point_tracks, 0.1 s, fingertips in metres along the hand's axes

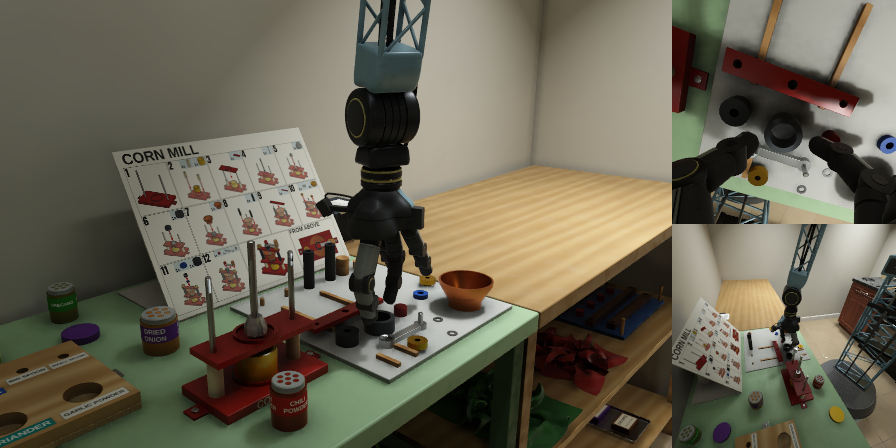R 68 115 932, 1 96 28, 45 -26 85, 55, tips 0 -40 176, 30 124 157, 0 38 178, -30 124 157. Camera 431, -1 -96 -28
0: (379.9, 222.8, 0.898)
1: (369.3, 307.2, 0.900)
2: (388.5, 289.6, 0.964)
3 thumb: (0.000, -0.040, 0.176)
4 index: (0.030, 0.124, 0.157)
5 middle: (0.000, 0.038, 0.178)
6 ring: (-0.030, 0.124, 0.157)

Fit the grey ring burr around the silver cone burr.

0: (379.7, 235.9, 0.905)
1: (369.0, 319.8, 0.906)
2: (388.2, 301.2, 0.970)
3 thumb: (0.000, -0.040, 0.175)
4 index: (0.030, 0.125, 0.157)
6 ring: (-0.030, 0.125, 0.157)
